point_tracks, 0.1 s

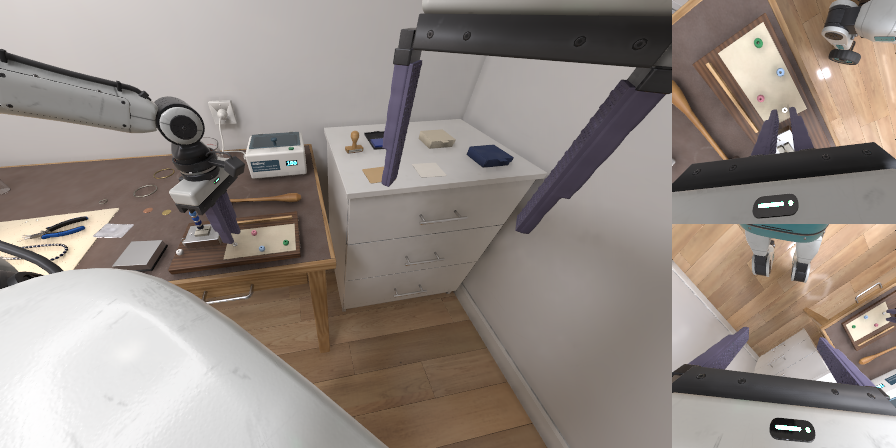R 123 -34 238, 0 72 69, -83 -39 40, 128. L -251 23 535, 0 72 69, -19 68 -71, 21. Camera 449, 0 -72 -69
0: (513.5, 49.0, 0.154)
1: (533.5, 217.6, 0.208)
2: (386.4, 170.9, 0.267)
10: (210.6, 191.7, 0.451)
11: (225.2, 239.1, 0.520)
12: (234.1, 226.8, 0.549)

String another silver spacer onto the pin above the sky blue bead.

0: (513.7, 49.0, 0.154)
1: (533.7, 217.6, 0.208)
2: (386.5, 171.0, 0.267)
10: (212.6, 196.1, 0.459)
11: (226.8, 242.2, 0.528)
12: (235.5, 230.0, 0.557)
